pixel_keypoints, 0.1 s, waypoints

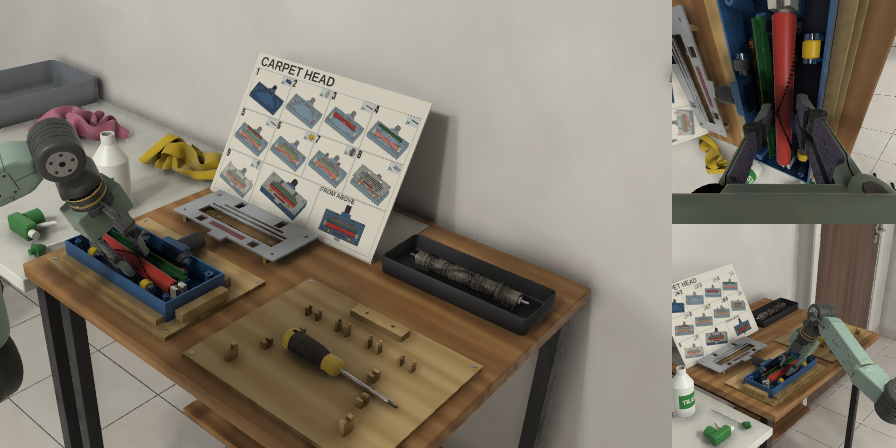R -335 50 1232, 21 62 76, -63 68 -38, 29. Base. Camera 706, 4 -87 -48

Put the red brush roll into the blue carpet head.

R260476504304532502285561503
